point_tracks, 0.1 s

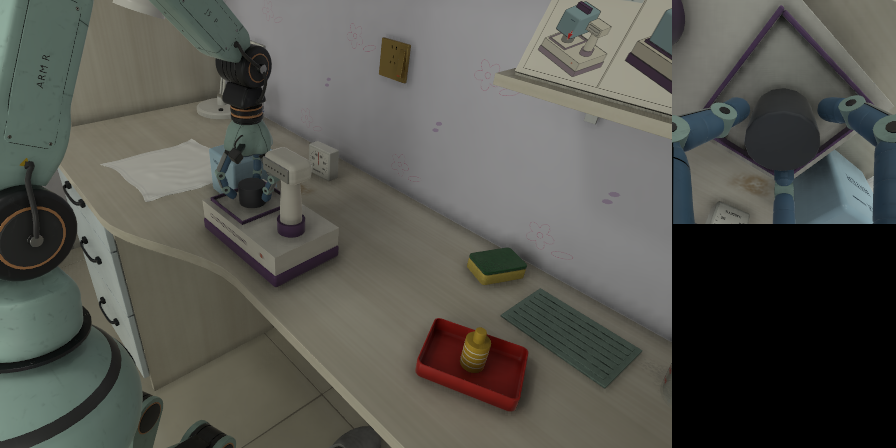R -173 -72 980, -4 84 55, -81 -35 47, 62, tips 0 -39 146, 33 19 146, -34 19 146. Base. Camera 587, 4 -83 -55
0: (247.2, 132.8, 0.915)
1: (265.4, 194.2, 0.961)
2: (236.3, 181.7, 0.999)
3: (0.000, -0.039, 0.146)
4: (0.033, 0.019, 0.146)
5: (-0.034, 0.019, 0.146)
base: (0.000, 0.000, 0.000)

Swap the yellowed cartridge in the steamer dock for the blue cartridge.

0: (247.1, 132.8, 0.915)
1: (263.6, 193.8, 0.962)
2: (237.8, 182.0, 0.999)
3: (0.000, -0.037, 0.146)
4: (0.031, 0.017, 0.146)
5: (-0.031, 0.017, 0.146)
